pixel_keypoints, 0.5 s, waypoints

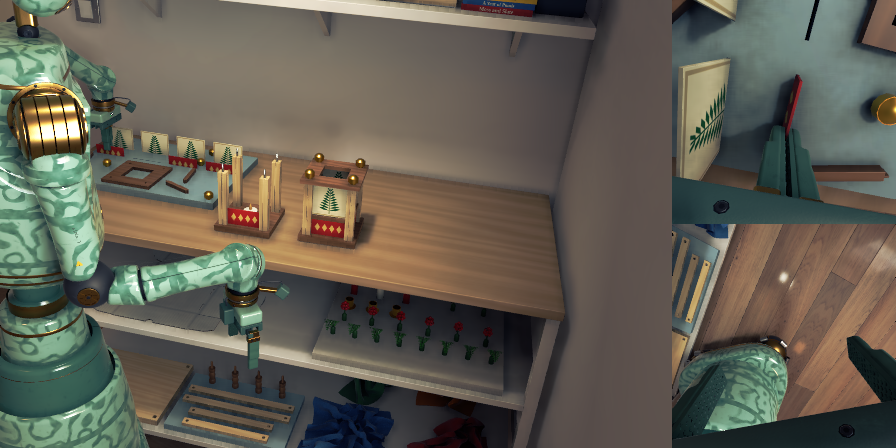R -200 261 1415, -6 88 47, 46 44 -77, 110. L -716 -246 2074, -6 88 47, -24 44 -86, 1. Base. Camera 1625, 6 -88 -47

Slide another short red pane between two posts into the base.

L268314493271371495274368491 B500500500
